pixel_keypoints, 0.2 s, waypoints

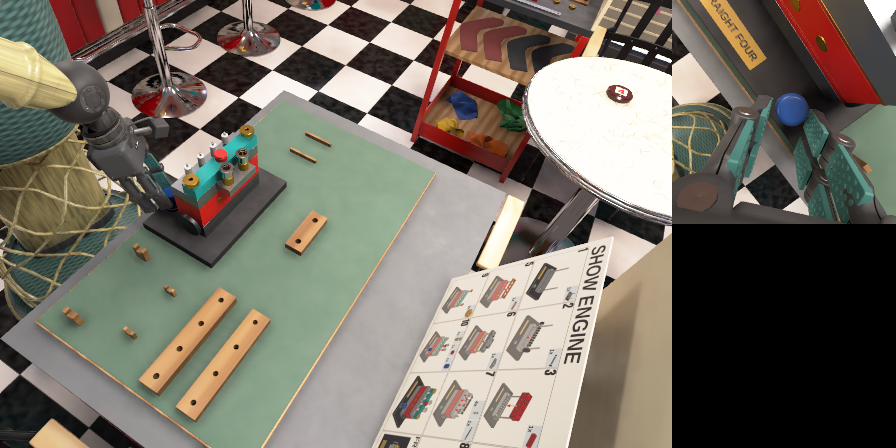R -330 -56 821, 17 56 81, 14 80 -58, 34. Base. Camera 724, 10 -59 -80

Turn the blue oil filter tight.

R285397487318442493325474498 B500500500
